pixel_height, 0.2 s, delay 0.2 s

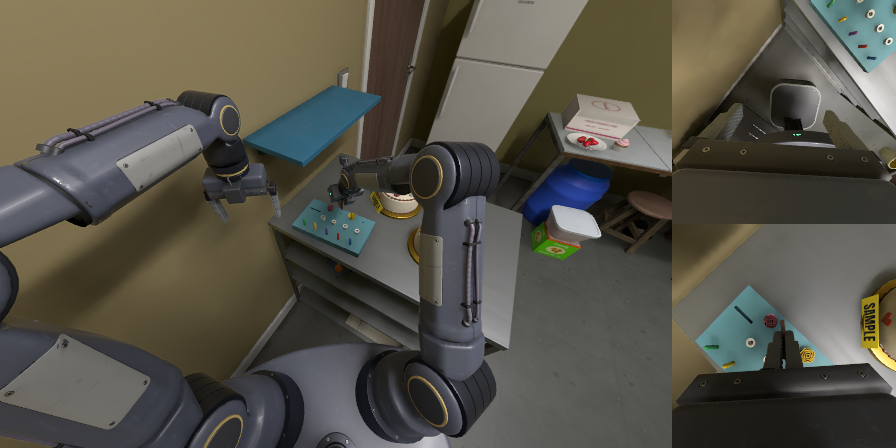R 16 575 601, -18 86 49, 94 0 34, 3. L -197 385 351, 0 100 0, 99 0 13, 110. Base. Camera 694, 0 77 64, 100 0 0

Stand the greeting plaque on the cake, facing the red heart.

R366200137499567500497 L250213309500500500500 B500500500
